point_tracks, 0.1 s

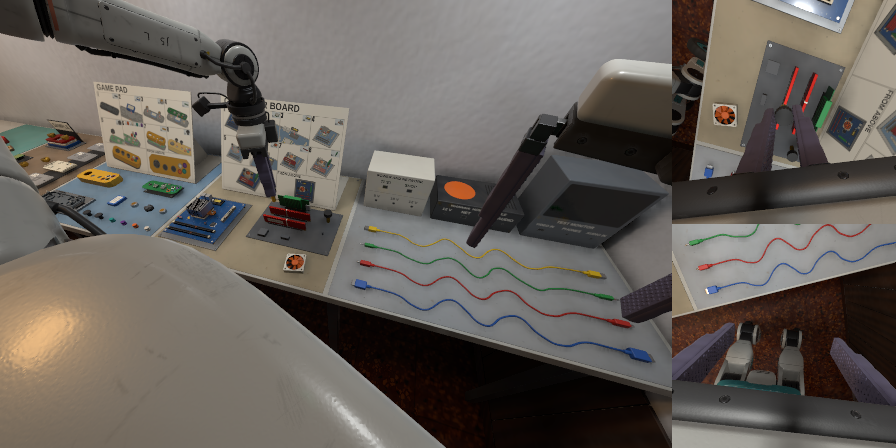R 220 43 232, 0 69 73, 79 45 -42, 128. L -166 -92 565, 2 69 72, -18 -71 68, 23. Head 38 46. Camera 495, 0 -69 -73
0: (675.3, 161.5, 0.145)
1: (472.7, 231.3, 0.263)
2: (645.7, 307.3, 0.201)
10: (256.2, 141.2, 0.478)
11: (269.3, 181.6, 0.579)
12: (269.1, 191.9, 0.550)
head: (0.659, 0.811)

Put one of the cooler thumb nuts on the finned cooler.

0: (675.2, 161.4, 0.145)
1: (472.7, 231.3, 0.263)
2: (645.9, 307.4, 0.201)
10: (231.4, 138.6, 0.488)
11: (246.7, 181.4, 0.581)
12: (247.5, 185.8, 0.569)
head: (0.657, 0.811)
